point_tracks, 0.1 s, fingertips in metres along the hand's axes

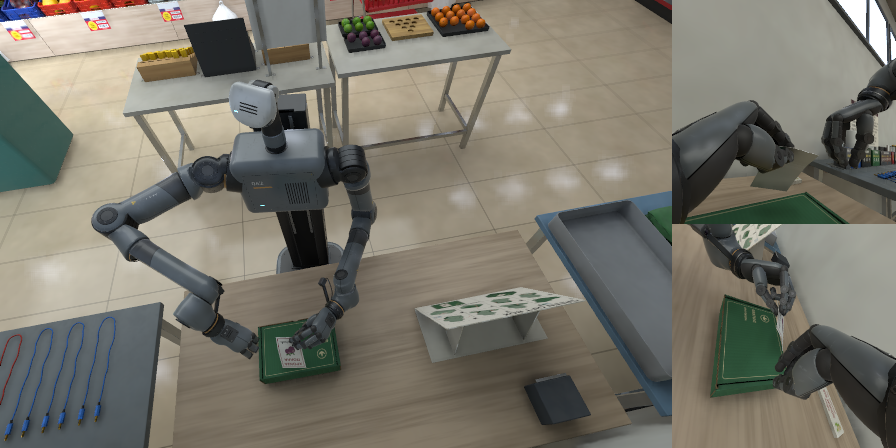R -265 358 987, 4 55 83, 90 34 -27, 5, tips 17 36 124, 24 57 124, 6 58 125, -14 58 121. L -124 349 979, -84 54 5, -9 -22 97, 0, tips 17 -39 124, 24 -51 124, 6 -53 125, -14 -42 57. Base. Camera 1975, -4 -55 -83
0: (236.0, 329.9, 0.887)
1: (244.2, 339.1, 0.991)
2: (251.1, 342.7, 0.984)
3 thumb: (0.017, 0.036, 0.124)
4 index: (0.024, 0.057, 0.124)
5 middle: (0.006, 0.058, 0.125)
6 ring: (-0.014, 0.058, 0.121)
10: (327.2, 317.8, 0.973)
11: (294.0, 337.0, 0.988)
12: (293.8, 340.8, 0.969)
13 thumb: (0.017, -0.039, 0.124)
14 index: (0.024, -0.051, 0.124)
15 middle: (0.006, -0.053, 0.125)
16 ring: (-0.014, -0.042, 0.057)
base: (0.000, 0.000, 0.000)

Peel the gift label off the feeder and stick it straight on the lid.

0: (235.8, 329.8, 0.887)
1: (244.1, 339.1, 0.991)
2: (250.9, 342.7, 0.984)
3 thumb: (0.017, 0.035, 0.124)
4 index: (0.024, 0.058, 0.124)
10: (326.5, 316.5, 0.979)
11: (293.4, 336.3, 0.991)
12: (293.4, 340.0, 0.972)
13 thumb: (0.018, -0.049, 0.120)
14 index: (0.023, -0.042, 0.121)
15 middle: (0.006, -0.050, 0.123)
16 ring: (-0.013, -0.042, 0.057)
